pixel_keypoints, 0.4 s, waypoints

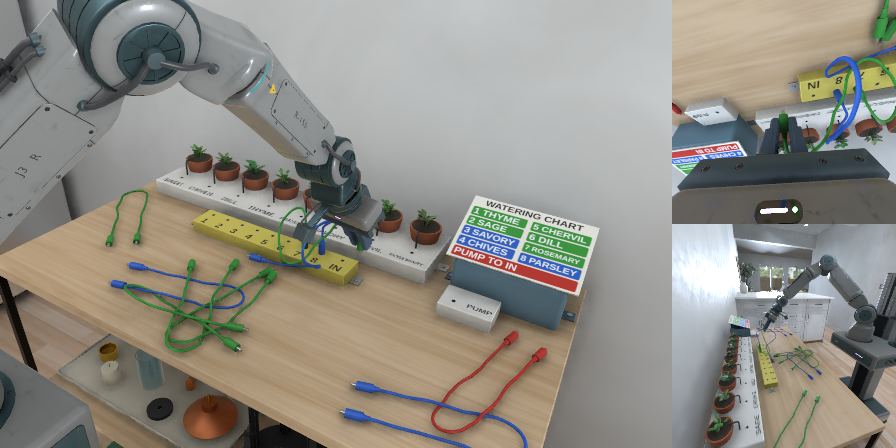R 43 28 944, 27 54 80, -80 -34 50, 13. Base. Camera 625, 4 -86 -51

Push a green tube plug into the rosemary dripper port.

R542454589571503579564496574 B500500500
